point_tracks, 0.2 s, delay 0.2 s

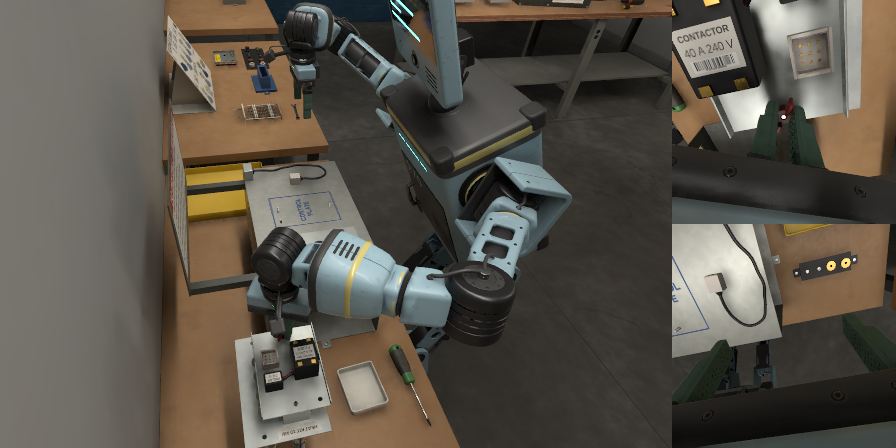R -94 -336 1238, -5 75 66, -27 -65 71, 110. L -103 206 849, -6 75 66, -98 -17 11, 13. Base. Camera 1715, 6 -75 -66
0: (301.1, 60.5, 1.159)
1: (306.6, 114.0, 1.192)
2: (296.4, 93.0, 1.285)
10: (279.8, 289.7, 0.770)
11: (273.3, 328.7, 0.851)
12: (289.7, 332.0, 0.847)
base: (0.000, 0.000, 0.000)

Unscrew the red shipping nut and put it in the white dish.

0: (301.0, 60.5, 1.159)
1: (306.4, 114.0, 1.192)
2: (296.3, 93.0, 1.285)
10: (279.8, 289.7, 0.770)
11: (276.9, 333.2, 0.844)
12: (285.7, 326.9, 0.855)
